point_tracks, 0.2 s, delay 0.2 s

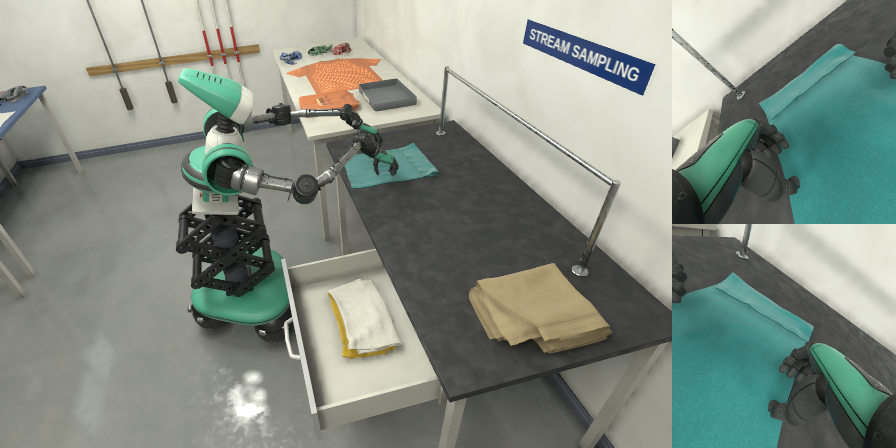R 218 -238 1862, 6 71 70, 97 -21 13, 44, tips 15 17 124, 21 76 125, 4 77 125, -13 76 122, -27 78 109. L 175 -373 2038, 11 83 54, -98 18 -7, 44, tips 15 -17 124, 21 -76 126, 4 -76 125, -13 -77 122, -28 -79 109. Base. Camera 1830, -7 -78 -62
0: (383.9, 148.1, 1.778)
1: (376.4, 171.7, 1.858)
2: (390.0, 169.0, 1.866)
3: (0.015, 0.017, 0.124)
4: (0.021, 0.076, 0.125)
5: (0.004, 0.077, 0.125)
6: (-0.013, 0.076, 0.122)
7: (-0.027, 0.078, 0.109)
10: (368.9, 124.1, 1.973)
11: (364.2, 148.5, 2.036)
12: (376.8, 146.4, 2.040)
13: (0.015, -0.017, 0.124)
14: (0.021, -0.076, 0.126)
15: (0.004, -0.076, 0.125)
16: (-0.013, -0.077, 0.122)
17: (-0.028, -0.079, 0.109)
base: (0.000, 0.000, 0.000)

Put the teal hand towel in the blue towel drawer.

0: (384.2, 152.0, 1.790)
1: (376.9, 175.3, 1.871)
2: (390.4, 172.6, 1.879)
10: (369.4, 127.9, 1.985)
11: (364.7, 152.1, 2.048)
12: (377.3, 149.9, 2.052)
